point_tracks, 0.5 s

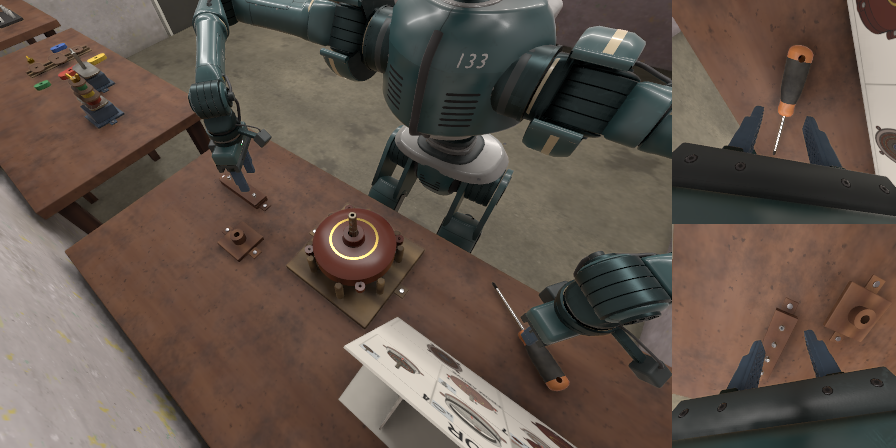R -214 -112 741, 8 57 82, -6 82 -56, 51. L 348 178 509, 19 52 83, -95 32 2, 50. Base. Camera 623, -8 -57 -82
0: (227.6, 136.8, 0.643)
1: (249.1, 165.9, 0.761)
2: (242.5, 187.6, 0.721)
10: (579.9, 310.4, 0.409)
11: (525.1, 337.5, 0.510)
12: (565.9, 324.3, 0.509)
base: (0.000, 0.000, 0.000)

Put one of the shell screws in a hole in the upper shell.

0: (221.0, 143.2, 0.689)
1: (240.0, 169.8, 0.808)
2: (237.8, 190.1, 0.768)
10: (579.8, 310.4, 0.409)
11: (525.2, 337.6, 0.510)
12: (566.0, 324.4, 0.508)
